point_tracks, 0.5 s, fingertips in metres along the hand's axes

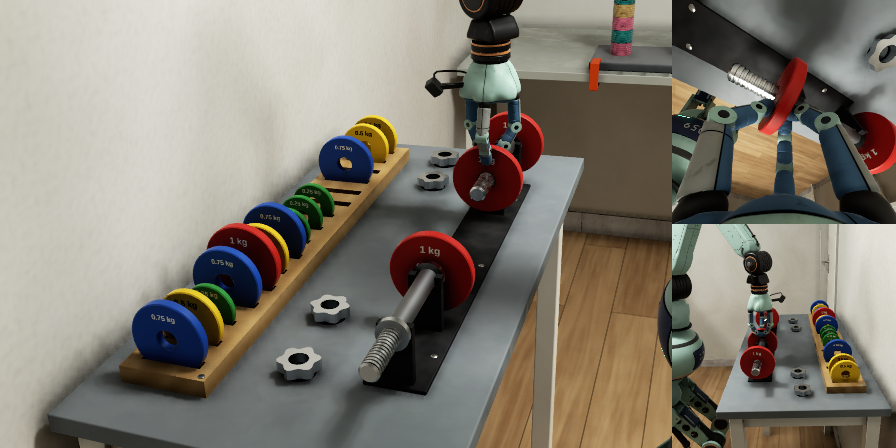R 244 -115 1438, 6 91 40, 37 -39 84, 7, tips 0 -21 146, 5 4 145, -5 4 145. Base. Camera 635, -6 -91 -42
0: (489.3, 77.3, 1.390)
1: (486.6, 153.8, 1.427)
2: (490.3, 148.4, 1.449)
3 thumb: (0.000, -0.021, 0.146)
4 index: (0.005, 0.004, 0.145)
5 middle: (-0.005, 0.004, 0.145)
base: (0.000, 0.000, 0.000)

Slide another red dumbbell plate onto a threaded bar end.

0: (489.7, 76.1, 1.389)
1: (485.2, 155.3, 1.415)
2: (492.4, 144.9, 1.458)
3 thumb: (0.000, -0.030, 0.146)
4 index: (0.019, 0.011, 0.146)
5 middle: (-0.017, 0.011, 0.146)
